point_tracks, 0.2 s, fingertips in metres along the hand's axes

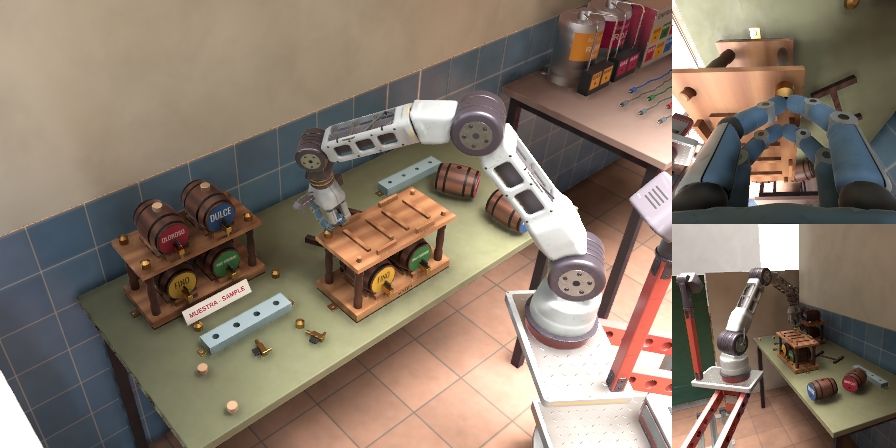R -6 -4 1758, 18 66 73, -64 -49 60, 0, tips 18 -4 146, 18 10 146, -18 4 147, -18 -8 146. Base. Camera 1329, 0 -78 -63
0: (323.7, 188.7, 1.671)
1: (335.1, 223.3, 1.753)
2: (330.1, 219.4, 1.764)
3 thumb: (0.018, -0.004, 0.146)
4 index: (0.018, 0.010, 0.146)
5 middle: (-0.018, 0.004, 0.147)
6 ring: (-0.018, -0.008, 0.146)
base: (0.000, 0.000, 0.000)

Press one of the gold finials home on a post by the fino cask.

0: (323.3, 191.6, 1.676)
1: (335.5, 225.6, 1.758)
2: (330.5, 221.8, 1.770)
3 thumb: (0.018, 0.002, 0.144)
4 index: (0.018, 0.000, 0.142)
5 middle: (-0.018, -0.005, 0.142)
6 ring: (-0.018, 0.000, 0.142)
